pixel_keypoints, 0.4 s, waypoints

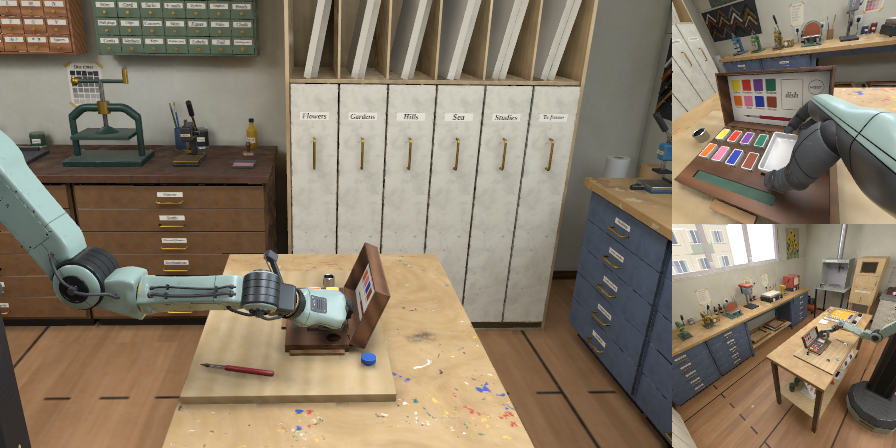R -26 210 1277, -3 43 90, 100 -1 4, 50, tips 20 8 149, 19 102 148, 8 53 82, -13 50 73. Base. Camera 713, 1 -94 -35

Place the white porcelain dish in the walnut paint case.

R489612501476637501501636500t501504500i500495500m500500499r500500499 B499500500
